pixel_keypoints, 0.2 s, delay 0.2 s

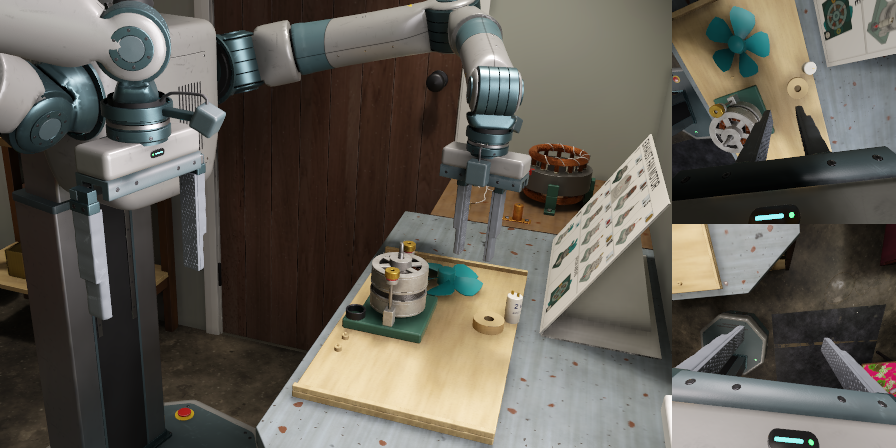R -206 62 788, -4 92 39, -53 31 -79, 128. L 224 40 1159, -4 92 39, 87 22 -43, 39. Base. Camera 635, 4 -92 -39

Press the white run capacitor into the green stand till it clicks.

R307430500 L687471535692567551661572516 B500500500
